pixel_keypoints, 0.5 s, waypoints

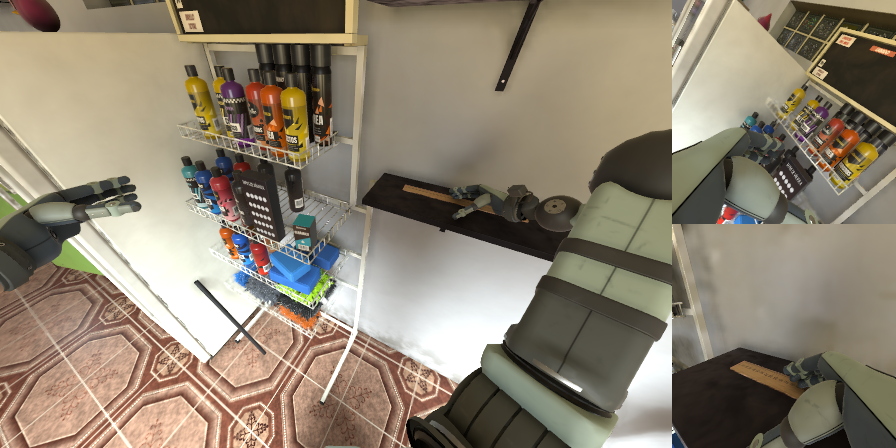R 316 -55 595, -78 24 58, 26 -71 65, 81, tips 13 -10 103, 18 89 104, 3 90 105, -10 91 102. L -287 -41 307, 73 -39 56, 68 40 -61, 81, tips 13 10 103, 18 -89 104, 3 -89 105, -11 -90 102. Camera 524, 0 -77 -64

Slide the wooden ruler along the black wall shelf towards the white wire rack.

R671448506618490505615453505r499499500 L154507502
